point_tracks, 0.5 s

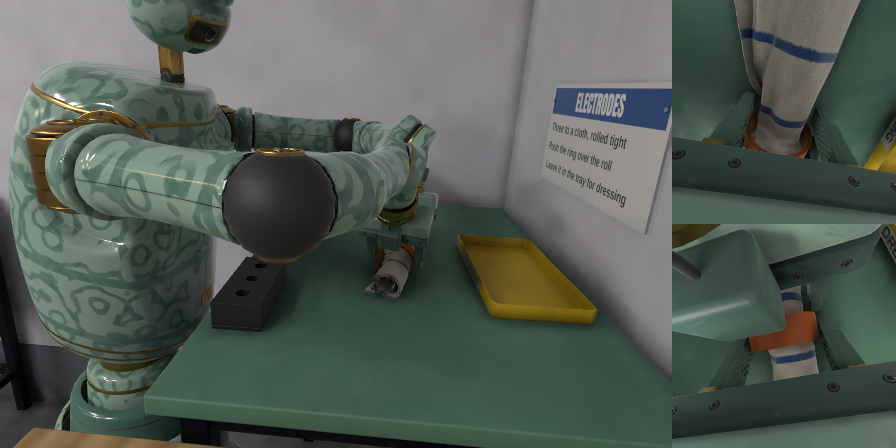R 105 60 772, 11 66 74, 94 17 -29, 67. L 116 60 806, -7 99 14, 94 12 -31, 62. Base. Camera 1184, 3 -95 -30
0: (394.2, 210.3, 0.684)
1: (371.0, 252.6, 0.785)
2: (419.6, 262.3, 0.760)
10: (404.9, 190.5, 0.789)
11: (421.0, 259.3, 0.793)
12: (376.7, 253.0, 0.819)
base: (0.000, 0.000, 0.000)

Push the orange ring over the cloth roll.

0: (394.4, 209.8, 0.684)
1: (374.8, 253.0, 0.783)
2: (414.9, 261.3, 0.762)
10: (407.0, 188.6, 0.803)
11: (429.8, 257.1, 0.805)
12: (372.5, 248.9, 0.838)
